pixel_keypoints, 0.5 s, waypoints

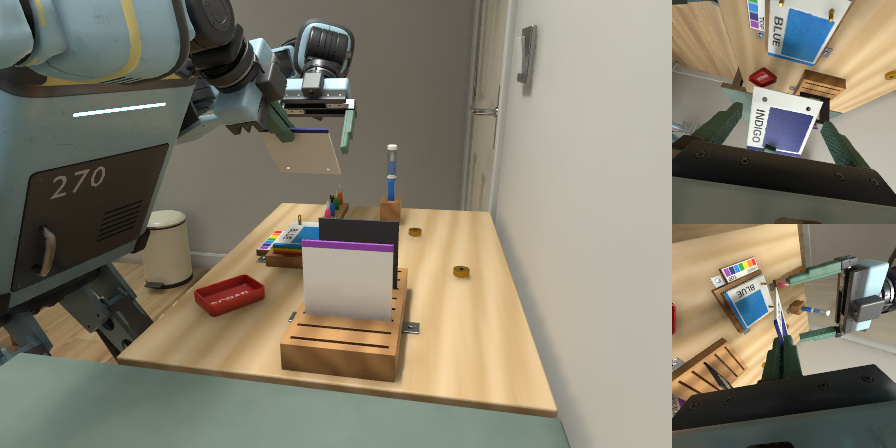R -73 -134 671, 40 43 81, 14 -90 41, 2. L -45 -130 761, -13 90 -42, 98 5 -19, 110. Base. Camera 320, -2 -94 -33

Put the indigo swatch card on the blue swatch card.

R402275500448368501450353499 L482315488510404486432401489
